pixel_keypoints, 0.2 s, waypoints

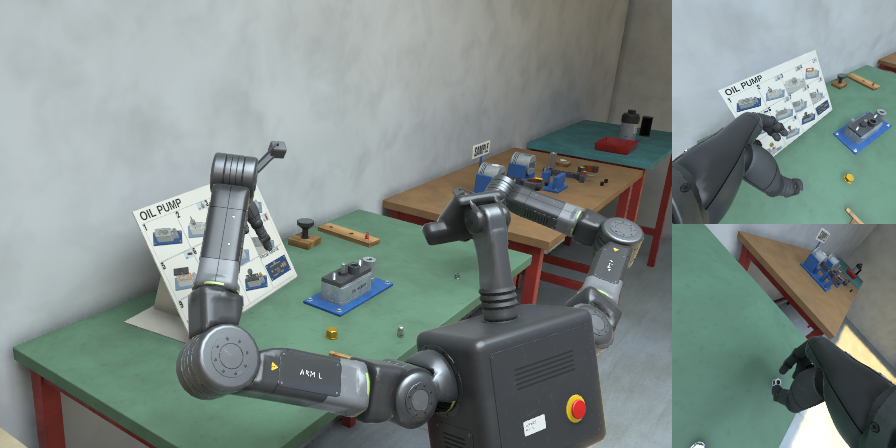R 407 69 1864, -10 94 34, 29 -30 91, 9, tips 16 30 124, 16 64 125, 6 44 73, -10 40 65, -21 39 59. L -157 25 1281, 34 73 60, 66 27 -70, 70, tips 15 -4 125, 24 -89 126, 6 -89 126, -10 -40 66, -22 -39 60. Base. Camera 714, 5 -94 -33

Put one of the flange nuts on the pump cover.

R655480505649542507649539503t500501500i500500500m500500500r500500500l500499500 L390447500432530498403507501t500501500i500500500m500500500r500500500l501499500 B500500500
